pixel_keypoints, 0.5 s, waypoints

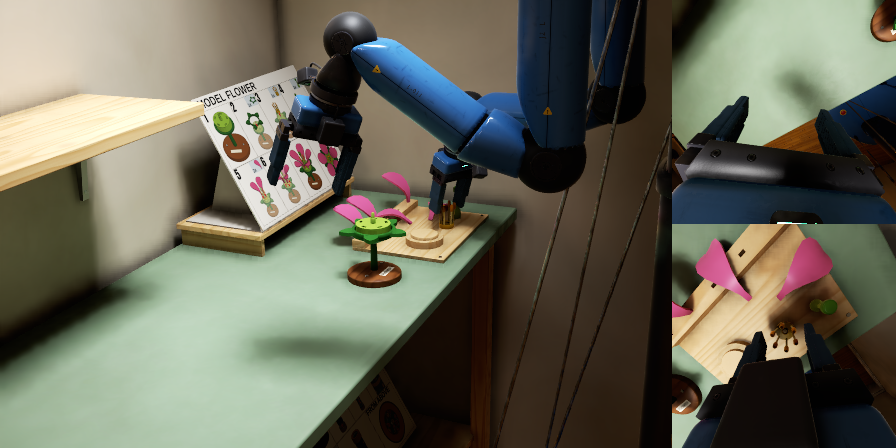R 238 -44 1902, -12 82 55, 84 -22 50, 56. L -44 -67 1335, -29 86 42, 92 13 36, 94. Base. Camera 665, -4 -94 -34

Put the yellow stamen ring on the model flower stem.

R619403503595481503622469503 L492324500 B500500500
